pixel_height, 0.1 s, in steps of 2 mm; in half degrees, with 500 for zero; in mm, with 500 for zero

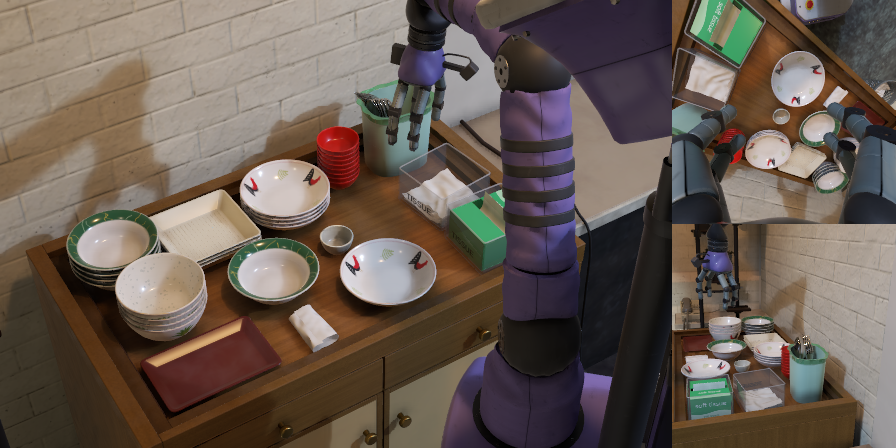R 105 1099 1507, -10 99 -11, -39 -14 -91, 94, tips 18 -57 147, 18 53 147, -18 53 147, -18 -53 147. Camera 2065, -1 66 75, 100 2 0

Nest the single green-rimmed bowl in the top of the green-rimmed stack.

R400136473493512506484t500507500i500489500m500489500r500511500
